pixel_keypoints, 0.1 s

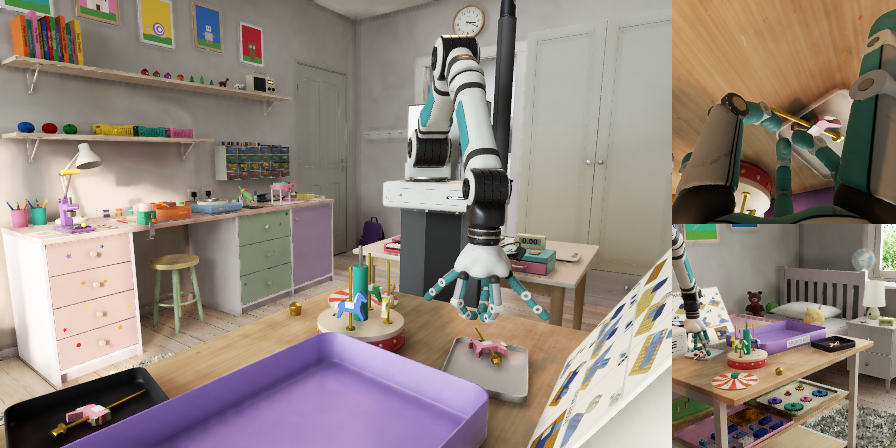R 281 183 813, 1 99 16, -48 14 -87, 18, tips 0 -17 132, 111 -36 131, 10 13 132, -10 13 133, -112 -37 129. Base. Camera 362, -1 -99 -16

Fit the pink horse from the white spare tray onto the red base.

R645548502643631507642643497t500500500i502499498m501500500r500500500l500500500
